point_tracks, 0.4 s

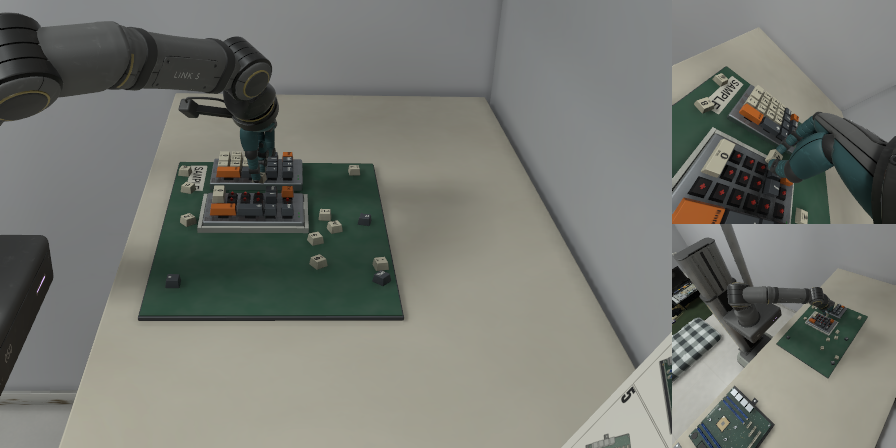R -113 -77 1269, -3 89 46, 24 -44 86, 3, tips 13 28 104, 13 50 105, 6 36 56. Base. Camera 607, 3 -88 -48
0: (257.0, 92.2, 1.214)
1: (255.5, 173.6, 1.259)
2: (260.5, 167.4, 1.279)
3: (0.013, 0.028, 0.104)
4: (0.013, 0.050, 0.105)
5: (0.006, 0.036, 0.056)
base: (0.000, 0.000, 0.000)

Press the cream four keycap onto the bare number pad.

0: (243.0, 99.7, 1.206)
1: (244.5, 180.5, 1.255)
2: (245.4, 174.6, 1.272)
3: (0.014, 0.039, 0.101)
4: (0.014, 0.040, 0.102)
5: (0.006, 0.037, 0.053)
